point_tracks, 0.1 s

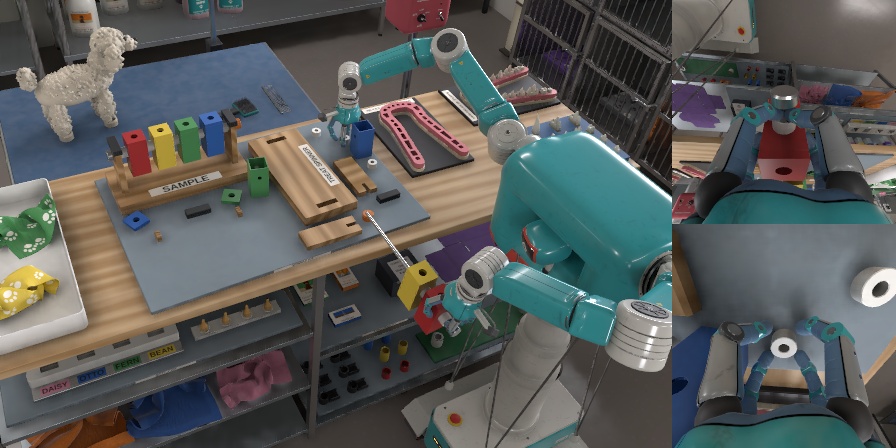R 28 -261 2067, -6 72 69, 20 -67 72, 40, tips 0 -26 123, 26 0 123, 0 27 123, -27 0 123. L 239 202 1442, -19 55 81, -24 78 -58, 36, tips 0 10 121, 10 0 123, 0 -40 123, -40 0 122. Base. Camera 1256, 6 -72 -69
0: (346.7, 104.2, 1.984)
1: (342.1, 143.2, 2.045)
2: (345.9, 131.9, 2.088)
3: (0.000, -0.026, 0.123)
4: (0.026, 0.000, 0.123)
5: (0.000, 0.027, 0.123)
6: (-0.027, 0.000, 0.123)
10: (467.3, 291.8, 1.344)
11: (445.6, 329.6, 1.426)
12: (449.5, 306.9, 1.458)
13: (0.000, 0.010, 0.121)
14: (0.010, 0.000, 0.123)
15: (0.000, -0.040, 0.123)
16: (-0.040, 0.000, 0.122)
base: (0.000, 0.000, 0.000)

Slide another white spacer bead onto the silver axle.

0: (346.8, 104.2, 1.984)
1: (342.5, 142.1, 2.049)
2: (345.7, 132.9, 2.084)
3: (0.000, -0.020, 0.123)
4: (0.021, 0.000, 0.123)
5: (0.000, 0.022, 0.123)
6: (-0.023, 0.000, 0.123)
10: (467.8, 291.8, 1.343)
11: (446.3, 326.1, 1.429)
12: (449.1, 309.3, 1.453)
13: (0.002, -0.012, 0.106)
14: (-0.028, 0.004, 0.086)
15: (0.008, 0.003, 0.099)
16: (0.003, 0.006, 0.098)
